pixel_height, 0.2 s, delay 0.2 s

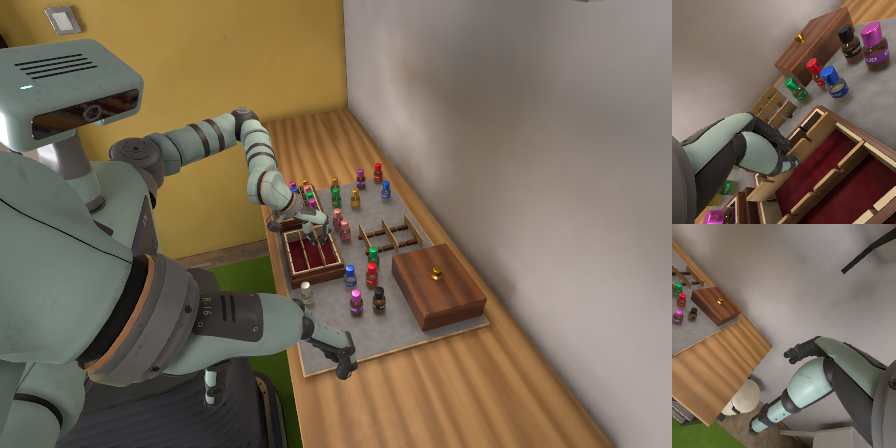R -63 265 137, 0 100 0, 96 0 27, 81, tips 13 -10 103, 18 89 104, 3 90 105. L -87 611 670, 0 100 0, -98 0 -21, 1, tips 13 -32 105, 18 -46 106, 3 -45 105. Base. Camera 685, -4 64 77, 100 7 0

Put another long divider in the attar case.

R277375419 L318246053500500500499t502488496i499507497m501504498 B500500500
